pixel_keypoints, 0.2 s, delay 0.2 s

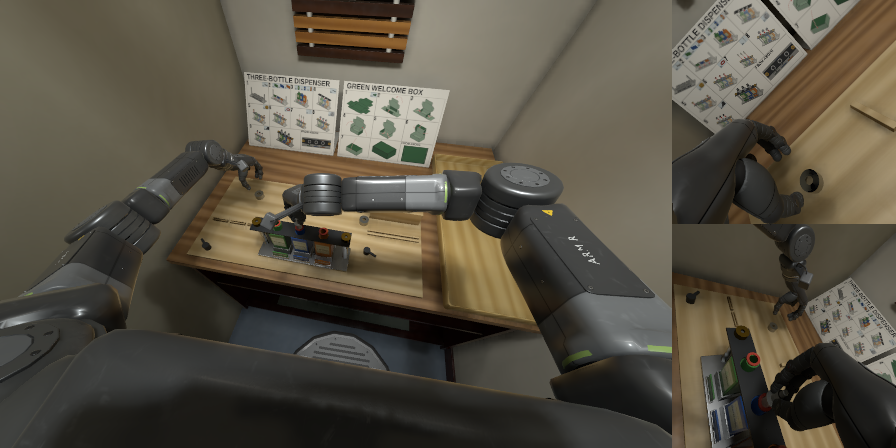R -102 -14 607, -4 54 84, -56 -71 43, 0, tips 14 38 124, 25 55 125, 6 52 125, -10 43 56, -22 42 51. L -306 -159 829, 0 57 82, -38 76 -52, 48, tips 15 -16 124, 24 -78 125, 6 -78 125, -10 -40 66, -21 -39 59. Base. Camera 689, 0 -57 -82

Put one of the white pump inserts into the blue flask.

R456451518464496518461491512t503513496i497491496m500496498r500500500l500500500 L406395500411446496423425503t499500500i500499500m500500500r500500500l500500500 B500500500
